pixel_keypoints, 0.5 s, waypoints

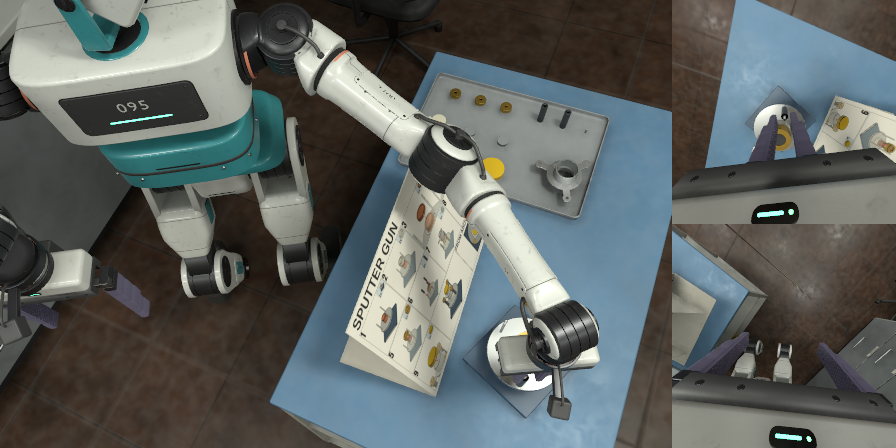R -349 129 844, 12 43 89, -99 13 6, 128. L 314 245 950, 11 44 89, -99 11 7, 24. Base. Camera 1127, -12 -43 -89

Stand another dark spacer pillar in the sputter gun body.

R216589500 L720582513691635504718605518 B500500500
